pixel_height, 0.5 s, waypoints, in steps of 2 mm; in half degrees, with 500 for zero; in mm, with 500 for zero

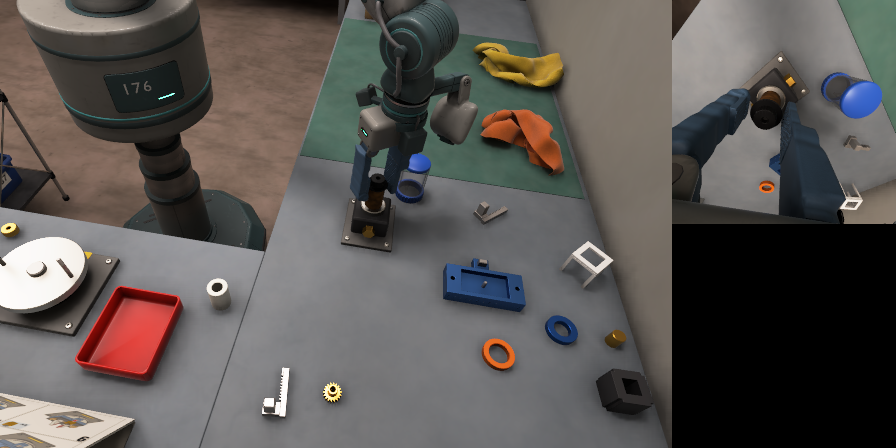R 116 490 502, 0 100 1, 90 0 44, 43. Camera 1390, 5 77 64, 100 -6 0

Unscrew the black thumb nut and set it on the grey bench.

R385192450499638501500
